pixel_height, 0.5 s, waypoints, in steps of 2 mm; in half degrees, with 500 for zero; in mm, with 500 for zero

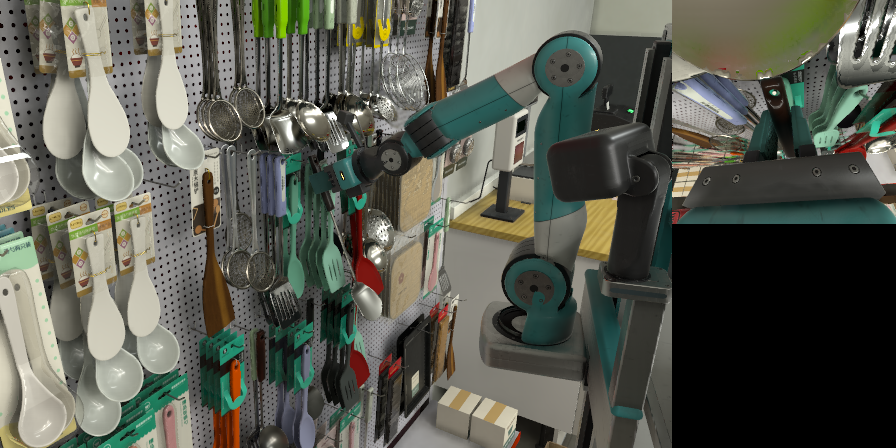R -27 359 1160, -76 43 49, 54 0 84, 20. Camera 1717, 0 36 93, 100 0 0

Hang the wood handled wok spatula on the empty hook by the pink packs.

R334176687489500484480
